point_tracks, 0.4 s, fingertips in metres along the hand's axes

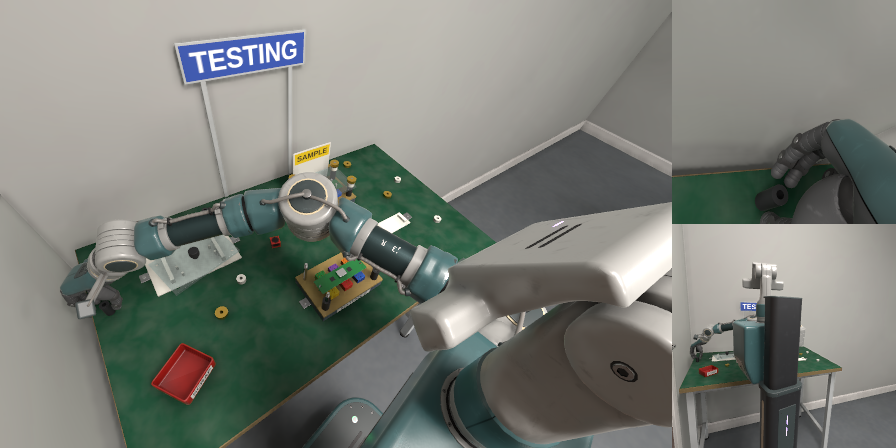R -484 168 640, -12 65 75, -99 -8 -9, 30, tips 15 24 124, 24 69 125, 6 69 125, -10 40 66, -22 39 60. Base. Camera 1460, 12 -66 -75
0: (72.5, 273.1, 0.550)
1: (115.4, 304.2, 0.643)
2: (90.1, 302.9, 0.638)
3 thumb: (0.015, 0.024, 0.124)
4 index: (0.024, 0.069, 0.125)
5 middle: (0.006, 0.069, 0.125)
6 ring: (-0.010, 0.040, 0.066)
7 little: (-0.022, 0.039, 0.060)
base: (0.000, 0.000, 0.000)

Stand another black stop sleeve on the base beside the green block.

0: (73.5, 273.9, 0.553)
1: (114.5, 304.7, 0.645)
2: (92.4, 303.6, 0.641)
3 thumb: (0.015, 0.029, 0.124)
4 index: (0.024, 0.065, 0.125)
5 middle: (0.006, 0.064, 0.125)
6 ring: (-0.010, 0.041, 0.065)
7 little: (-0.021, 0.039, 0.059)
